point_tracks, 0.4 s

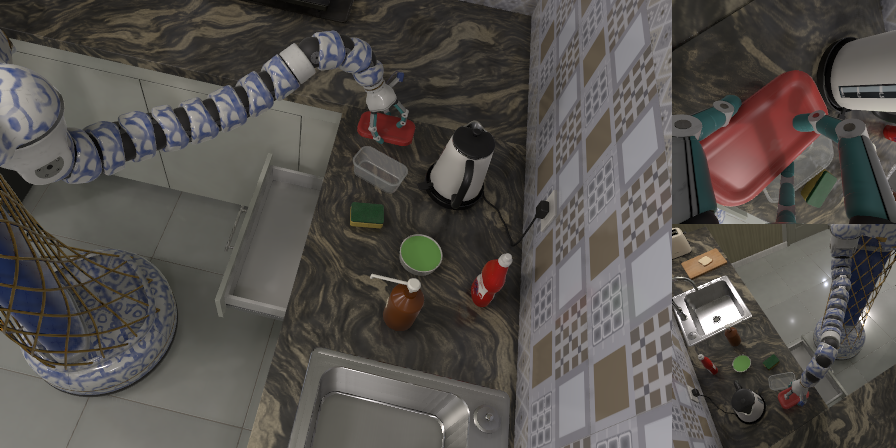R 172 -297 1676, 40 60 69, 18 68 -71, 77, tips 0 -59 146, 17 10 141, -50 35 146. Camera 2254, 9 -52 -85
0: (378.1, 94.2, 1.593)
1: (388.0, 115.7, 1.710)
2: (396.2, 133.7, 1.641)
3: (0.000, -0.059, 0.146)
4: (0.017, 0.010, 0.141)
5: (-0.050, 0.035, 0.146)

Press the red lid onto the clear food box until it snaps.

0: (378.4, 95.5, 1.587)
1: (388.5, 119.0, 1.698)
2: (394.7, 134.5, 1.640)
3: (0.000, -0.038, 0.145)
5: (-0.031, 0.008, 0.143)
